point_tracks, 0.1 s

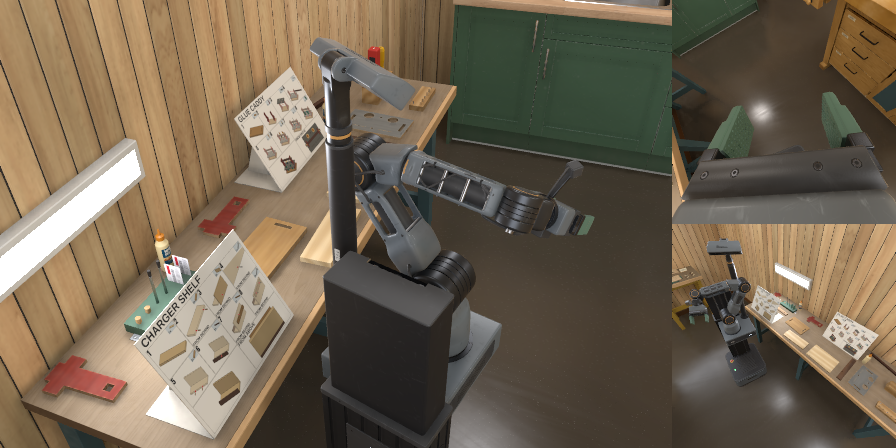R 464 -18 1328, 71 5 71, 62 43 -65, 80. Base. Camera 1305, -5 -79 -61
0: (536.0, 210.6, 1.243)
1: (544.7, 203.8, 1.361)
2: (587.0, 224.8, 1.296)
base: (0.000, 0.000, 0.000)

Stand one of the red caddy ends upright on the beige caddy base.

0: (535.9, 210.7, 1.243)
1: (544.6, 203.9, 1.361)
2: (586.9, 224.9, 1.295)
base: (-0.057, 0.001, -0.022)
